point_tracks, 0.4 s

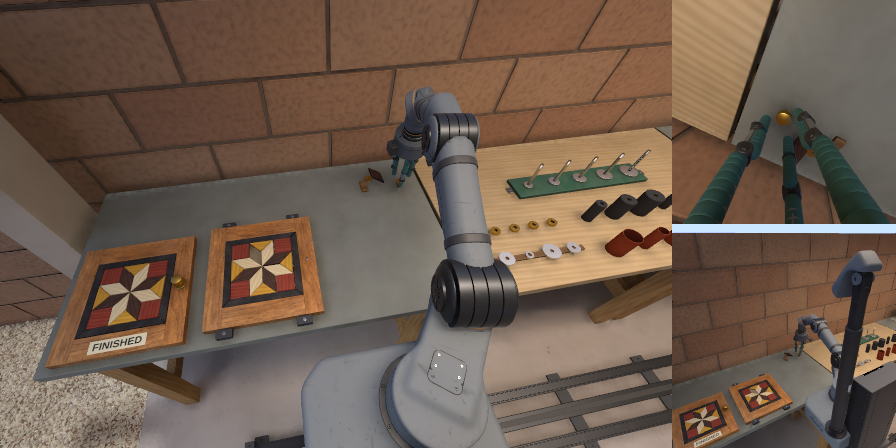R 224 -165 1030, 2 47 88, -17 87 -46, 42. Base. Head -10 52. Camera 767, 0 -62 -79
0: (407.1, 151.0, 0.924)
1: (401.1, 167.6, 1.044)
2: (399.9, 182.1, 1.016)
base: (0.000, 0.000, 0.000)
head: (-0.173, 0.908)

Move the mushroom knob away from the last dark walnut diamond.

0: (406.4, 153.4, 0.934)
1: (400.6, 169.6, 1.054)
2: (399.3, 184.1, 1.026)
head: (-0.175, 0.907)
